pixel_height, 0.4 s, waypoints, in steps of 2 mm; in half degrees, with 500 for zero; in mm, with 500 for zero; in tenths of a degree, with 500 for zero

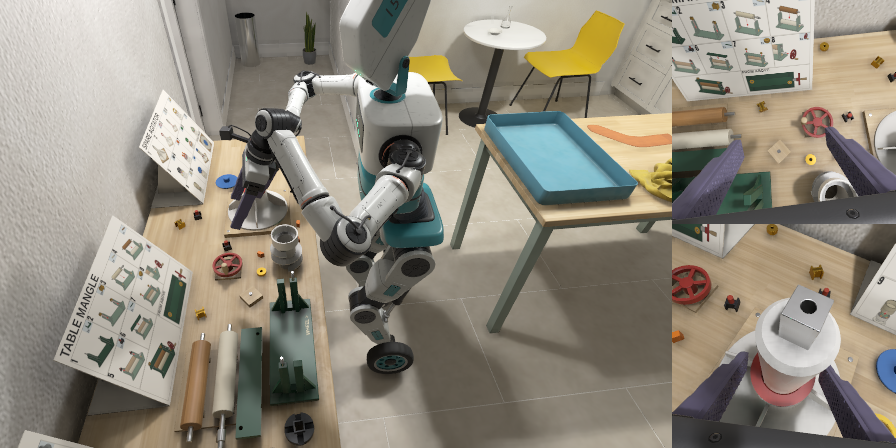R -277 884 1103, -51 82 -26, -44 1 90, 87. L -245 682 760, -43 90 -8, -18 0 98, 100. Base. Camera 1791, 1 69 72, 100 -1 0

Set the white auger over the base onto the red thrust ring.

R253184458500500500506 B500500500
